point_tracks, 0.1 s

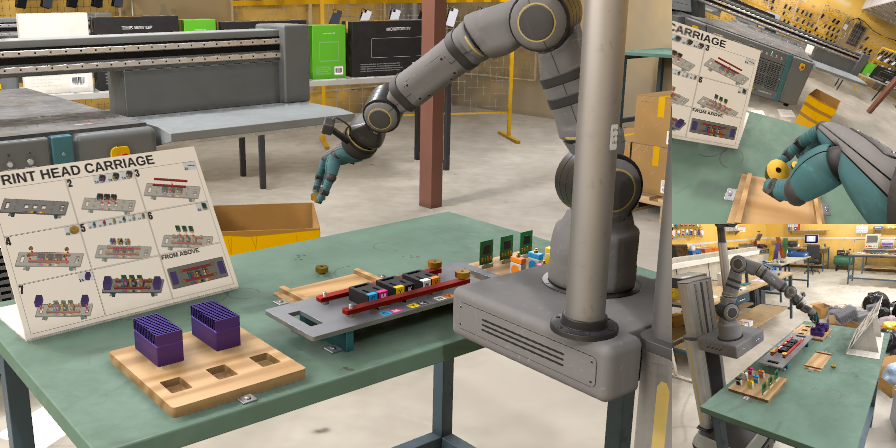R -31 -52 1565, -40 91 13, -25 -25 94, 11, tips 13 24 105, 13 56 105, 5 38 53. Base. Camera 1390, -1 -97 -26
0: (344.3, 132.7, 1.549)
1: (319.8, 195.8, 1.551)
2: (315.8, 192.2, 1.579)
3: (0.013, 0.024, 0.105)
4: (0.013, 0.056, 0.105)
5: (0.005, 0.038, 0.053)
base: (0.000, 0.000, 0.000)

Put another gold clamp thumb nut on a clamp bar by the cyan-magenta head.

0: (344.3, 150.0, 1.558)
1: (319.2, 212.0, 1.564)
2: (316.6, 209.4, 1.583)
3: (0.015, 0.037, 0.101)
4: (0.015, 0.042, 0.101)
5: (0.005, 0.037, 0.053)
